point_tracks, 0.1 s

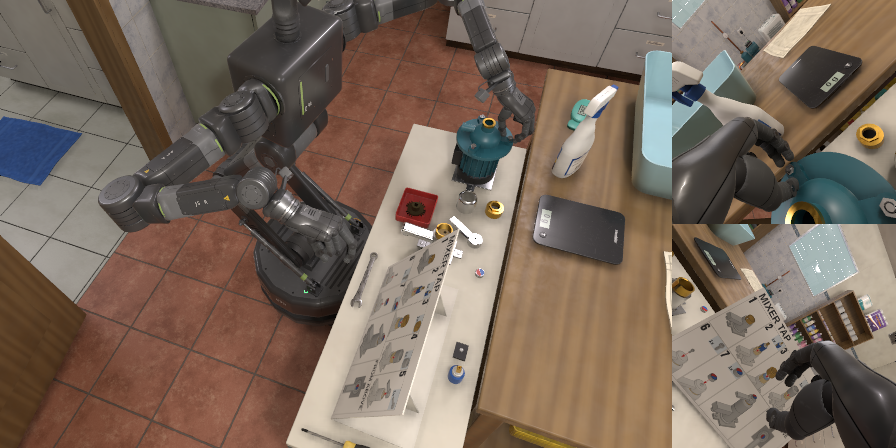R 0 68 1053, 29 82 49, 93 -11 -36, 35, tips 15 22 125, 24 72 126, 6 72 125, -10 40 66, -21 39 60. L 481 -246 1361, 4 57 82, -86 -41 32, 20, tips 15 -29 124, 23 -65 125, 6 -65 125, -10 -42 62, -21 -40 57. Base. Camera 1976, -4 -57 -82
0: (317.5, 207.6, 0.994)
1: (323.0, 255.8, 1.063)
2: (347.0, 253.5, 1.043)
3: (0.015, 0.022, 0.125)
4: (0.024, 0.072, 0.126)
5: (0.006, 0.072, 0.125)
6: (-0.010, 0.040, 0.066)
7: (-0.021, 0.039, 0.060)
10: (521.4, 100.4, 1.263)
11: (502.5, 131.4, 1.368)
12: (516.7, 136.5, 1.355)
13: (0.015, -0.029, 0.124)
14: (0.023, -0.065, 0.125)
15: (0.006, -0.065, 0.125)
16: (-0.010, -0.042, 0.062)
17: (-0.021, -0.040, 0.057)
base: (0.000, 0.000, 0.000)

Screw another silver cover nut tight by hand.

0: (317.5, 207.6, 0.994)
1: (322.9, 255.8, 1.063)
2: (347.0, 253.5, 1.043)
3: (0.015, 0.021, 0.125)
5: (0.006, 0.071, 0.125)
10: (522.2, 100.6, 1.262)
11: (502.8, 134.4, 1.361)
12: (517.6, 134.0, 1.360)
13: (0.014, -0.029, 0.124)
16: (-0.010, -0.042, 0.064)
17: (-0.021, -0.040, 0.058)
